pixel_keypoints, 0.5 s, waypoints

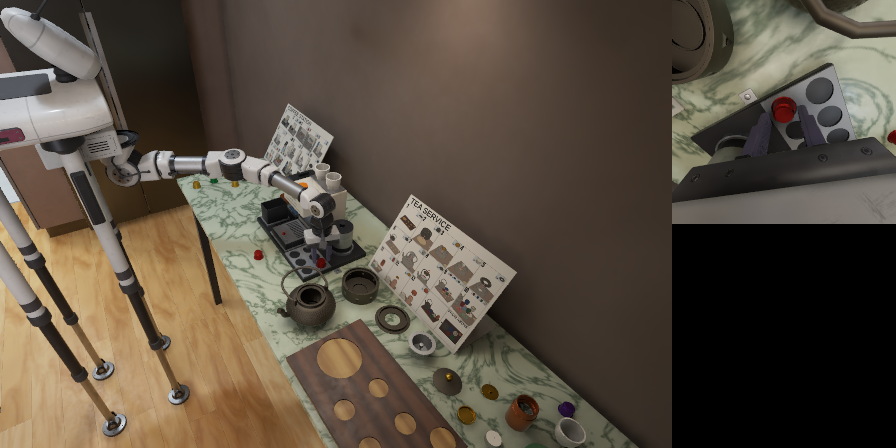R -51 118 1312, -4 79 62, -95 15 -26, 38. Base. Camera 964, 4 -78 -62

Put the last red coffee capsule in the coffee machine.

R466497470476536473457542471 B500500500
